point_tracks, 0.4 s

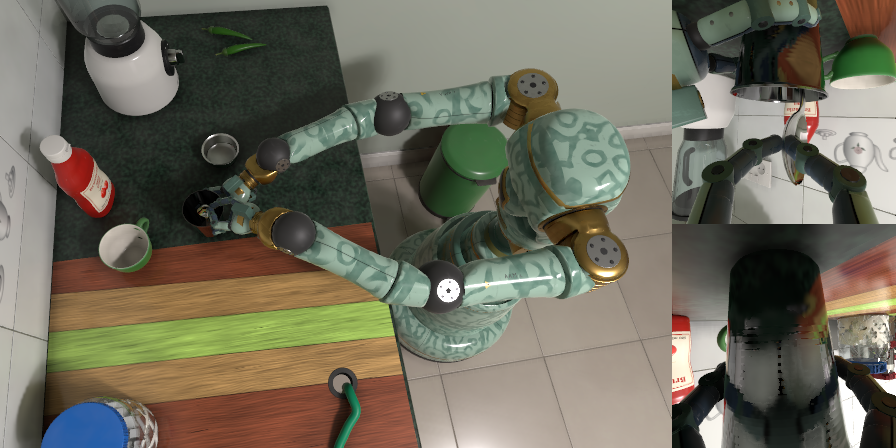R -242 -11 882, -74 68 3, 65 72 -24, 55, tips 0 -35 96, 0 31 97. L -212 -26 808, -85 -23 47, -44 80 -40, 0, tips 0 4 96, 0 -5 96. Camera 1744, 8 -38 -92
0: (252.9, 173.9, 0.879)
1: (194.5, 203.1, 0.891)
2: (218.0, 231.9, 0.873)
3: (0.000, -0.035, 0.096)
4: (0.000, 0.031, 0.097)
10: (266.5, 224.3, 0.752)
11: (208.5, 212.5, 0.804)
12: (214.9, 203.3, 0.812)
13: (0.000, 0.004, 0.096)
14: (0.000, -0.005, 0.096)

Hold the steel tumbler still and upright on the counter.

0: (252.9, 173.9, 0.879)
1: (196.6, 205.8, 0.889)
2: (215.7, 229.1, 0.875)
3: (0.000, -0.023, 0.096)
4: (0.000, 0.012, 0.094)
10: (267.0, 227.7, 0.767)
11: (210.1, 216.0, 0.819)
12: (216.3, 206.9, 0.827)
13: (0.000, 0.000, 0.094)
14: (0.000, 0.000, 0.094)
